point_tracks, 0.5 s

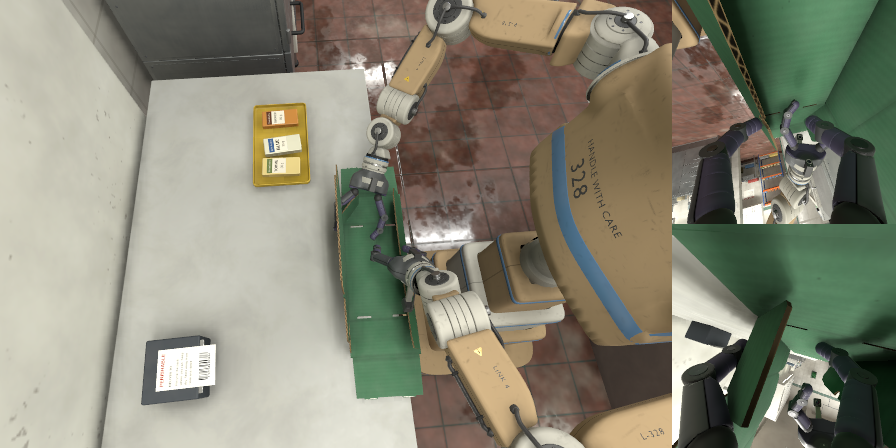R 49 14 901, -26 95 19, 96 22 19, 77, tips 0 -48 146, 0 46 147. L 127 58 839, -20 -26 94, -98 -3 -22, 50, tips 0 34 146, 0 -33 147. Base. Camera 867, 1 -38 -93
0: (369.0, 181.1, 0.878)
1: (336.2, 224.4, 0.892)
2: (374.0, 233.2, 0.910)
3: (0.000, -0.048, 0.146)
4: (0.000, 0.046, 0.147)
10: (412.4, 268.6, 0.726)
11: (376.4, 248.2, 0.831)
12: (405.7, 248.6, 0.847)
13: (0.000, 0.034, 0.146)
14: (0.000, -0.033, 0.147)
base: (0.000, 0.000, 0.000)

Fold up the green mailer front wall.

0: (370.5, 183.8, 0.887)
1: (335.1, 225.5, 0.901)
2: (376.9, 235.6, 0.923)
3: (0.000, -0.046, 0.146)
4: (0.000, 0.060, 0.147)
10: (404.0, 303.4, 0.682)
11: (377.3, 272.7, 0.793)
12: (407.3, 270.6, 0.794)
13: (0.000, 0.032, 0.146)
14: (0.000, -0.031, 0.147)
